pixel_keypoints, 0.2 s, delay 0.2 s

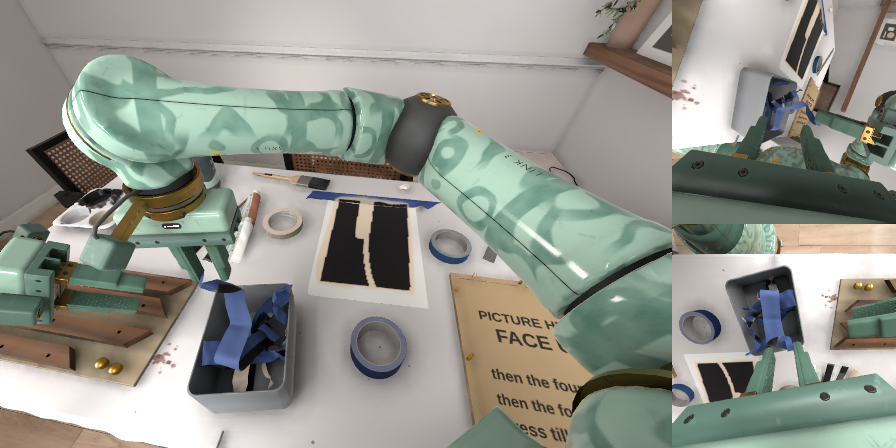R -171 63 371, 0 73 68, -100 4 -5, 26. L -278 96 371, 81 28 51, 55 -65 -53, 46. Base. Head -29 44. Camera 1271, 0 -72 -69

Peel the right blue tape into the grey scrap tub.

R339465500392567500357569500 L262553697355550595356589603 B500500500
